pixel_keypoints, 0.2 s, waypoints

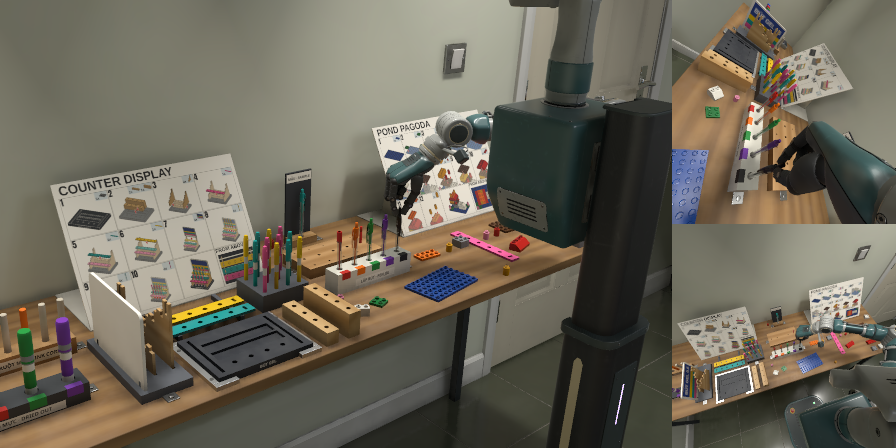R 149 -34 1808, -11 89 44, -96 1 -28, 0, tips 15 37 124, 16 57 126, 6 44 72, -10 41 64, -21 39 58. Base. Camera 785, 4 -93 -37

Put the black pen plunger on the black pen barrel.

R570406500t500499500i500501500m499500500r500500500l500500500 B500500500
